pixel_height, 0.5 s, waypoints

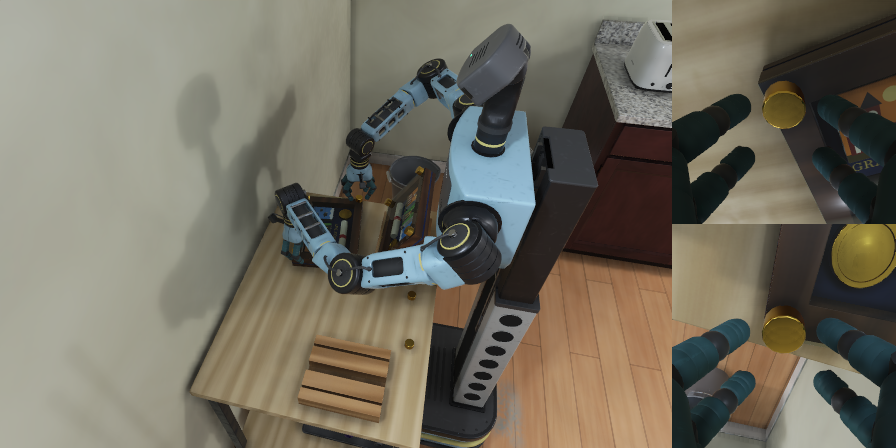R 56 1025 1107, -1 100 5, -99 0 -10, 38, tips 19 -27 131, 19 27 131, -19 27 131, -19 -27 131. L -128 1025 848, 5 100 -3, 48 0 88, 38, tips 19 27 131, 19 -27 131, -19 -27 131, -19 27 131. Base. Camera 1089, -2 73 68, 100 2 0

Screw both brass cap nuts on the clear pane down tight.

R353194064500380500501t500500500i500501500m500500500r500500500 L300247064500394500501t500500500i500500500m500500501r500500500 B500500500
